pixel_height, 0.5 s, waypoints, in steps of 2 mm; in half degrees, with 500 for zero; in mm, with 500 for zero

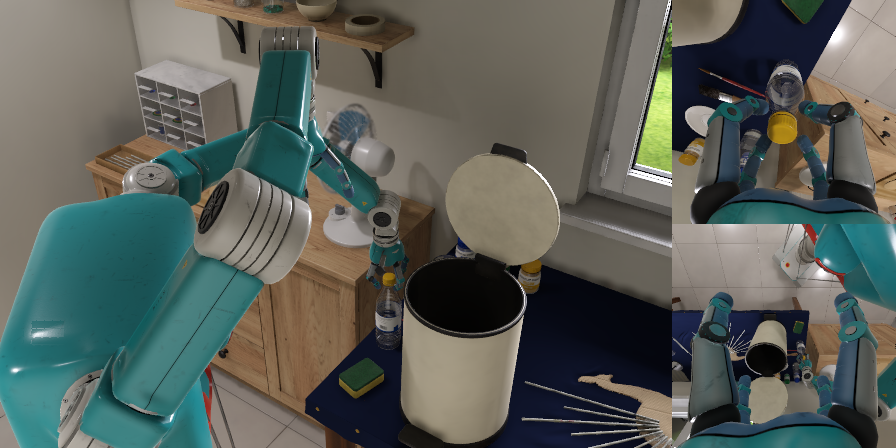R -68 532 857, 0 100 0, -15 0 99, 126, tips 0 -73 123, 72 0 123, 0 72 123, -72 0 123. L 98 1065 1324, 6 99 8, -84 10 -53, 47, tips 0 30 123, 31 0 123, 0 -31 123, -31 0 123. Camera 2023, -2 56 83, 100 3 0

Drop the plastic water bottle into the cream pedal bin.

R298195745 L387279477500500500482t500490500i491500500m500509500r509500500
